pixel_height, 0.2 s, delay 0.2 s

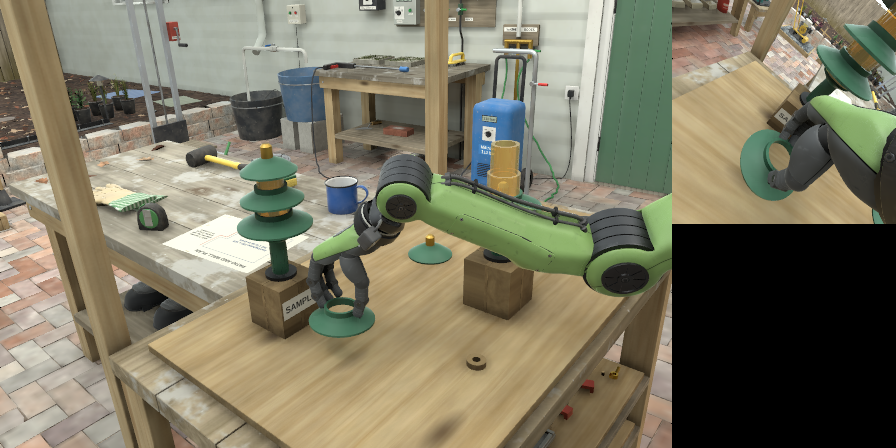R -23 448 727, 1 100 0, -81 0 59, 45, tips 15 17 124, 21 77 125, 4 78 125, -12 72 122. Base. Camera 546, -3 40 92, 100 7 0

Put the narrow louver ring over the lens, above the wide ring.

R327269180500484499485t501517497i499489498m500493498r500500500 B500500500
